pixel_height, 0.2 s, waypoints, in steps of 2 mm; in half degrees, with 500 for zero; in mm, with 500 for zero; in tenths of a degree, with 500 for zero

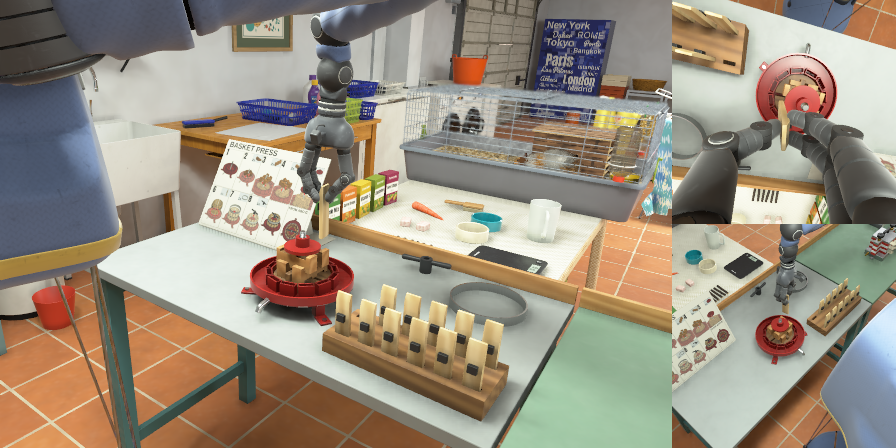R -13 343 1140, -5 100 2, -90 -5 44, 4, tips 0 -13 176, 15 13 178, -15 13 177. Base. Camera 1415, 1 34 94, 100 -4 0

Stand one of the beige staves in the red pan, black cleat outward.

R314183541500542500496t500526485i500479490m500479490 B500500500
